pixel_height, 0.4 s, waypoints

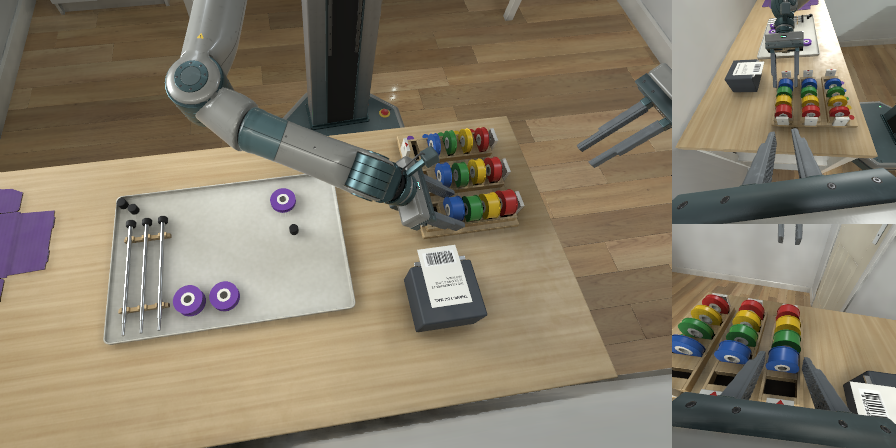R 257 739 389, 74 66 11, 15 0 -99, 66. L 499 620 450, -63 74 -22, -32 0 95, 28. Base. Camera 786, 2 90 43, 100 -2 0

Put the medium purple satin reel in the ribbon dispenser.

R448202088499500507500 L590152166 B500500500
